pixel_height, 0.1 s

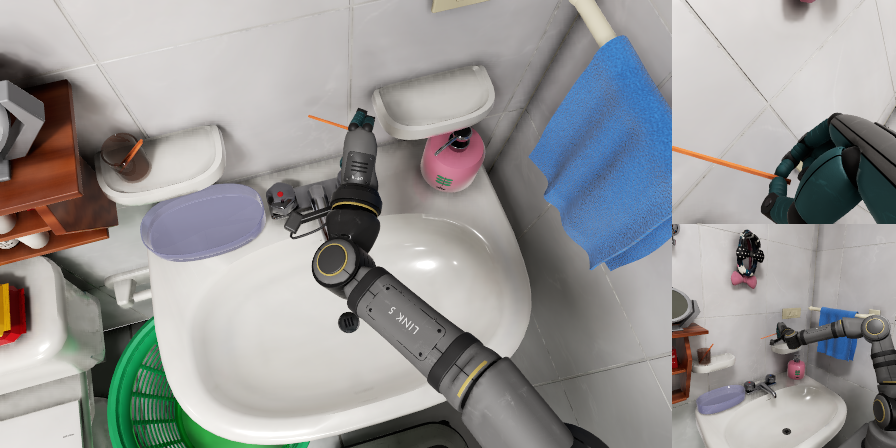R 28 637 397, 10 59 80, 16 -80 57, 0, tips 15 30 90, 16 43 92, 5 37 56. Camera 966, -1 93 37, 100 1 0

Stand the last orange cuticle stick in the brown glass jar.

R306123352508475476500t500503499i500497498m500500500
